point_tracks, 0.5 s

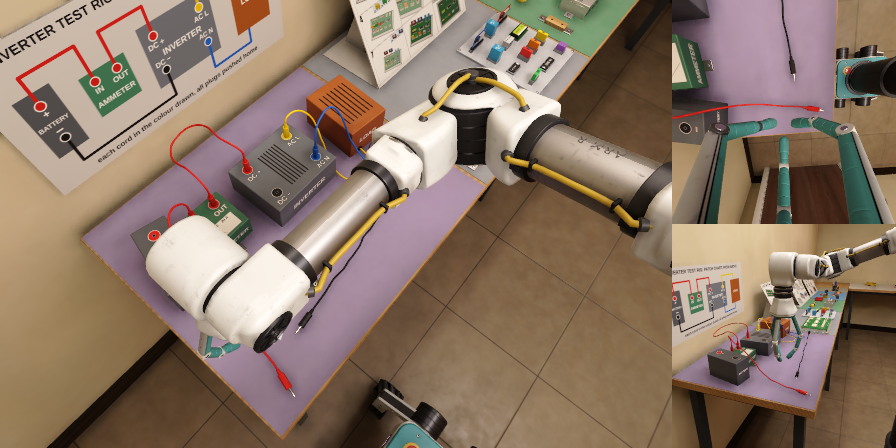R -142 175 676, -3 46 89, 26 86 -44, 25, tips 0 -19 200, 16 10 199, -17 9 200. Base. Camera 819, 3 -47 -88
0: (230.9, 312.6, 0.570)
1: (242.5, 320.0, 0.686)
2: (247.1, 347.9, 0.666)
3: (0.000, -0.019, 0.200)
4: (0.016, 0.010, 0.199)
5: (-0.017, 0.009, 0.200)
base: (0.000, 0.000, 0.000)

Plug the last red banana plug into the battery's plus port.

0: (259.7, 371.7, 0.583)
1: (258.1, 375.7, 0.694)
2: (280.3, 392.6, 0.683)
5: (-0.017, 0.009, 0.199)
